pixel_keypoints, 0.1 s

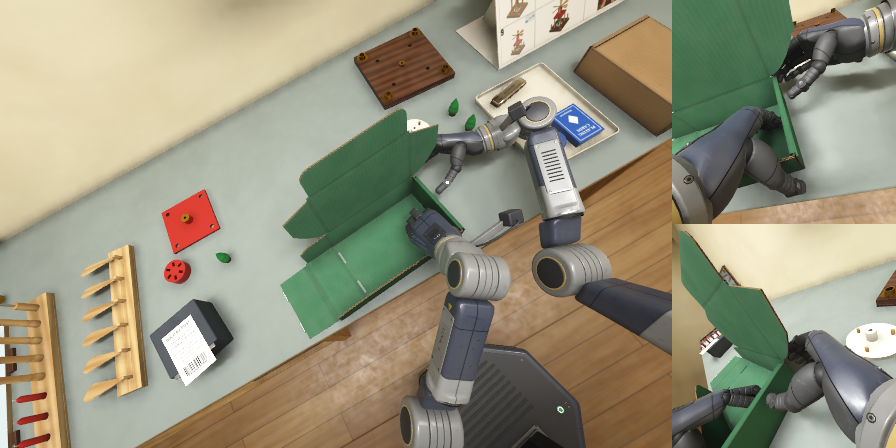R 194 -100 663, -52 84 17, -77 -55 34, 65, tips 15 7 124, 21 87 126, 4 87 126, -12 87 122, -27 89 109. L 235 16 668, 43 13 89, 62 68 -40, 94, tips 16 8 123, 22 -95 126, 4 -106 125, -12 -109 121, -28 -104 102. Base. Camera 1484, -18 -35 -92

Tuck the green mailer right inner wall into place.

R624362494604447479571410485t500499500i500500500m500500500r500501500l500501500 L596501510625540505584485510t500500500i499490498m500500500r499503501l500500500 B500500500
